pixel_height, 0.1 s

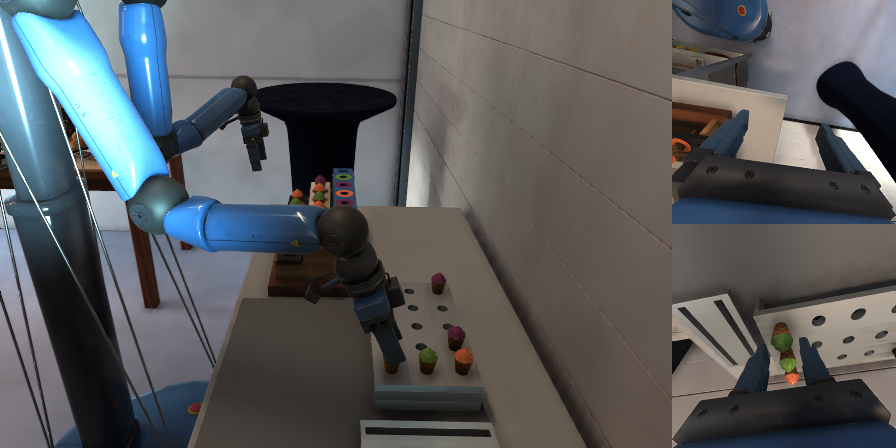R 101 522 629, 39 92 -1, 1 1 100, 43. L -231 490 1450, 15 99 0, 1 -1 100, 94. Base. Camera 638, 1 44 90, 100 -1 0

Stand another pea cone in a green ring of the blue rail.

R392353099 L258160147 B500500500
